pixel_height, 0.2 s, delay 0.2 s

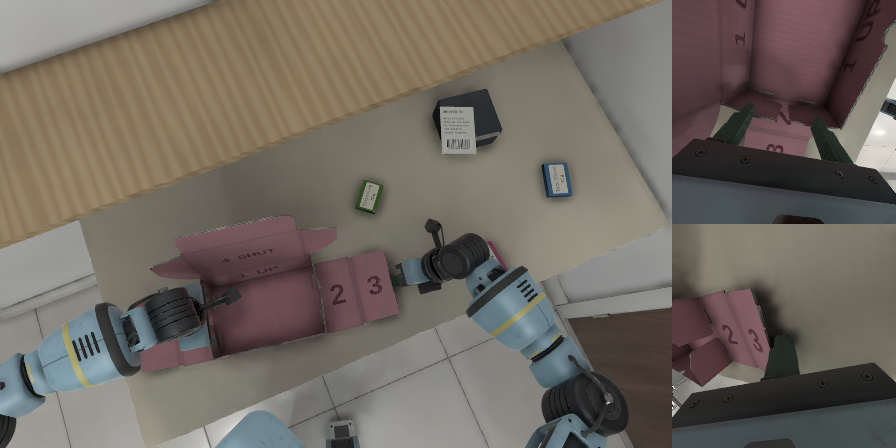R 143 1053 135, -48 87 -11, 84 50 20, 0. L -253 979 50, -1 100 3, 21 3 -98, 80. Base. Camera 1069, 1 97 24, 100 -1 0

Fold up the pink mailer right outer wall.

R386280040500500500500 L206317074496500499501 B500500500
